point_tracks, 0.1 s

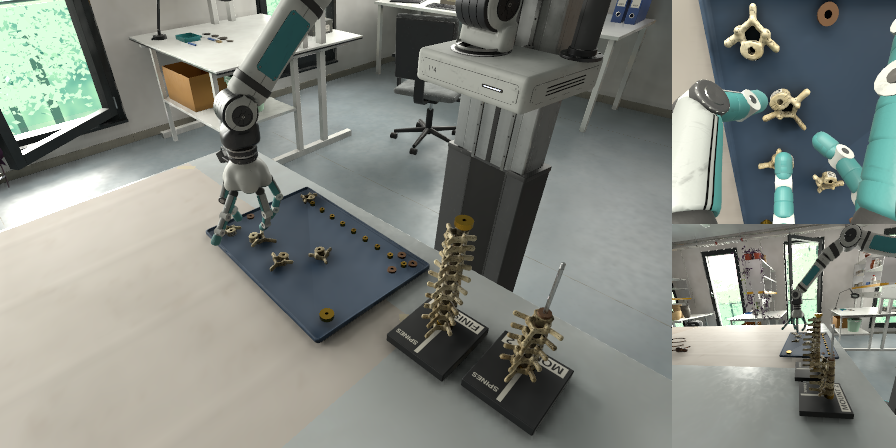R -185 -15 974, 2 81 59, 98 11 -18, 56, tips 0 -36 147, 112 -37 130, 21 29 147, -21 29 147, -113 -37 129. Base. Camera 626, -2 -81 -59
0: (244.9, 169.5, 0.904)
1: (236.8, 214.7, 0.981)
2: (268.7, 218.2, 0.967)
3: (0.000, -0.036, 0.147)
4: (0.112, -0.037, 0.130)
5: (0.021, 0.029, 0.147)
6: (-0.021, 0.029, 0.147)
7: (-0.113, -0.037, 0.129)
base: (0.000, 0.000, 0.000)

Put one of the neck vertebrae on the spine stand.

0: (245.1, 169.9, 0.904)
1: (237.2, 215.1, 0.982)
2: (268.9, 218.6, 0.967)
3: (0.000, -0.035, 0.147)
4: (0.113, -0.036, 0.129)
6: (-0.021, 0.028, 0.147)
7: (-0.114, -0.037, 0.129)
